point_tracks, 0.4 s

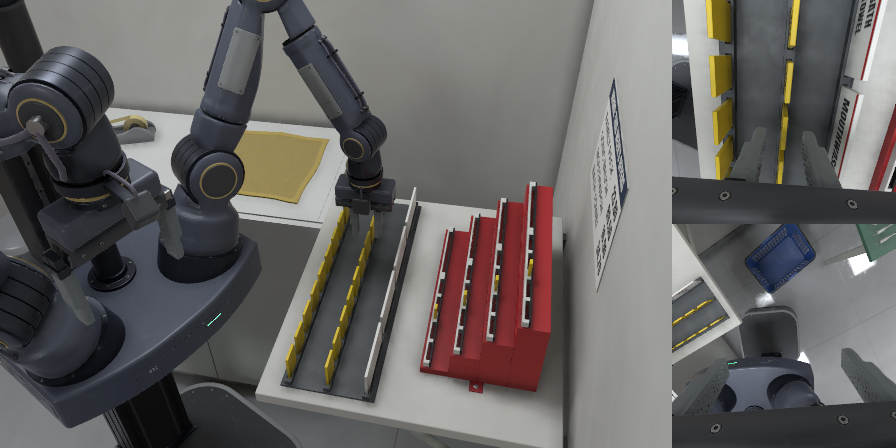R -222 58 713, 5 75 66, -63 54 -56, 110. L 63 11 1336, 6 75 66, 97 12 -23, 34. Base. Camera 978, -6 -75 -66
0: (97.2, 190.1, 0.633)
1: (175.9, 243.4, 0.749)
2: (78.6, 313.5, 0.677)
10: (364.2, 181.9, 1.257)
11: (379.0, 230.3, 1.330)
12: (353.0, 227.0, 1.342)
base: (0.000, 0.000, 0.000)

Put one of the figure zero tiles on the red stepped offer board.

0: (98.0, 190.0, 0.634)
1: (176.5, 243.3, 0.749)
2: (79.4, 313.4, 0.677)
10: (364.1, 194.4, 1.278)
11: (378.7, 241.4, 1.351)
12: (353.1, 238.0, 1.363)
base: (0.000, 0.000, -0.001)
